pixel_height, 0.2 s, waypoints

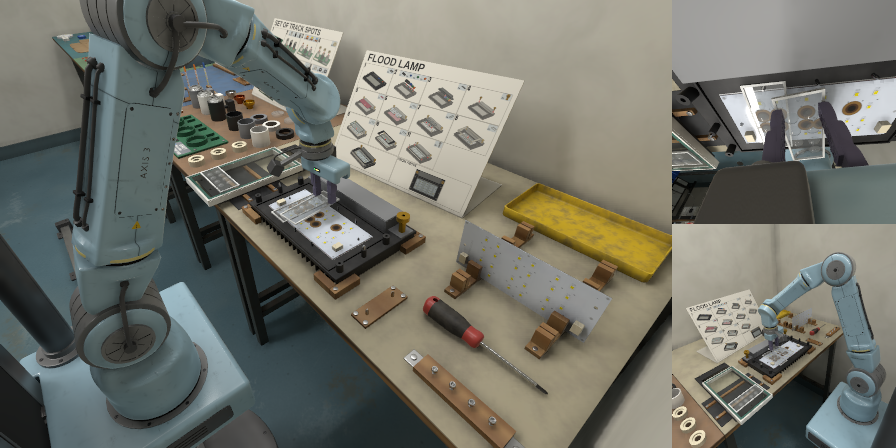R -50 428 676, 0 100 0, 71 0 -71, 35. Base. Camera 499, -2 61 79, 100 3 0

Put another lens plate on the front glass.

R301180079499475500466 B500500500
